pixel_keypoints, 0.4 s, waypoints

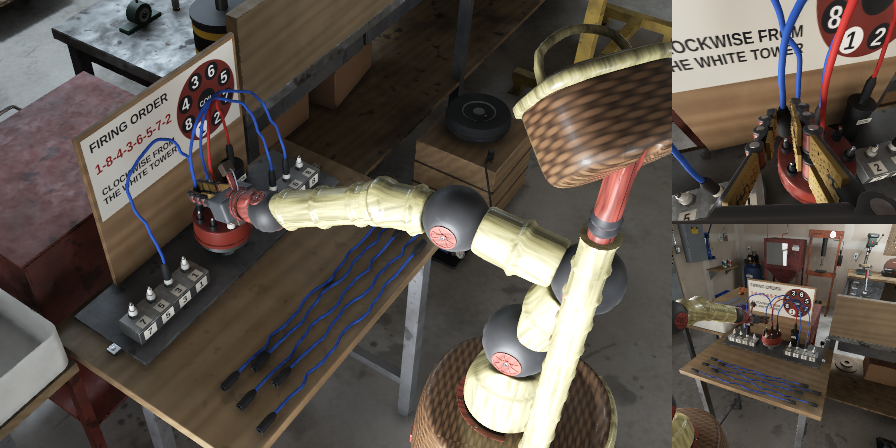R -302 -69 1802, -62 -16 77, 73 -48 49, 16. Base. Camera 1440, 0 -71 -70

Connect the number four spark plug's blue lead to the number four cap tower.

R390465505359457507366451502 B500500500
